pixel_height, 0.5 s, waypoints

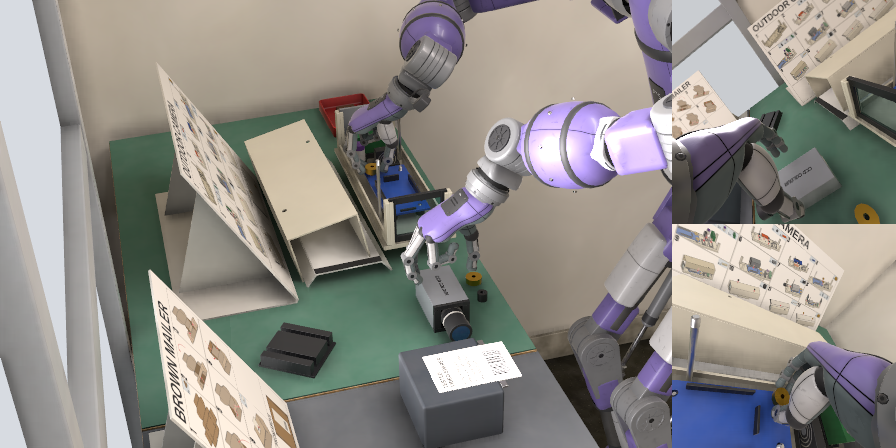R 7 921 1659, 0 100 0, -98 0 21, 23, tips 14 27 124, 24 65 126, 6 64 126, -10 42 56. L 105 917 1323, 0 100 0, 97 0 23, 70, tips 15 -4 125, 24 -89 126, 7 -90 125, -10 -41 66. Base. Camera 959, -3 53 85, 100 6 0

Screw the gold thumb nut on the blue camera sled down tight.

R372164038500384499507t500497500i500504500m500504500r500498506 L443267042t500500500i500500500r500500500 B500500500
